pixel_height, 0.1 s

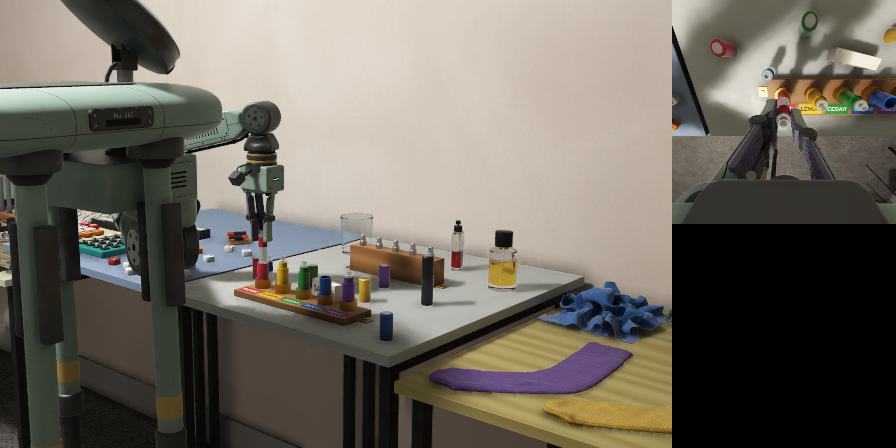R -155 376 1809, 0 100 0, 75 0 -67, 17. Base. Camera 512, 0 19 98, 100 0 0

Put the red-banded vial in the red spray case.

R262241117500500500483 B500500500
